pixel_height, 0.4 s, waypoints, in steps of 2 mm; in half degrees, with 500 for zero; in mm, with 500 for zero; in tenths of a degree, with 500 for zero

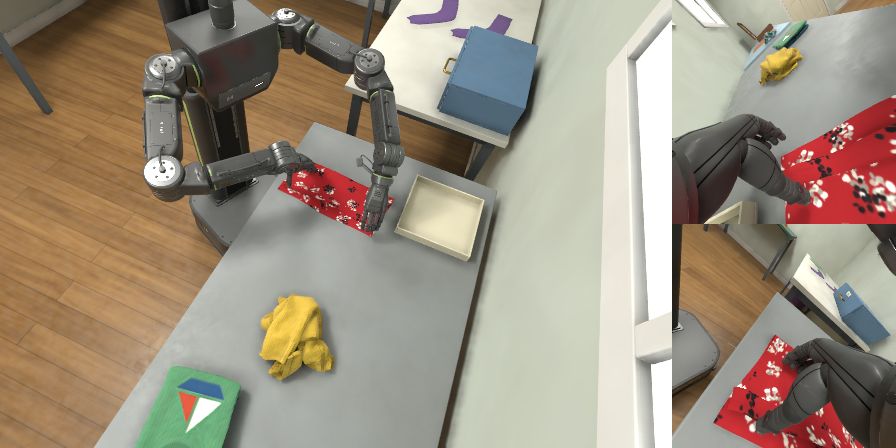R -28 960 788, -1 100 -2, 54 2 84, 74, tips 13 -4 105, 18 82 106, 4 84 105, -10 83 102, -23 82 88. L 192 959 644, -1 100 -5, 24 5 97, 70, tips 13 0 106, 18 -82 106, 3 -84 105, -11 -84 103, -24 -83 88. Base. Camera 1797, 8 84 54, 99 -10 0

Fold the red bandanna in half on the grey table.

R299168424502497499487t500508500i500494500m500492500r500492500l500494502 L372208423502503499490t500496499i500508500m500508500r500507500l500504502 B500500500
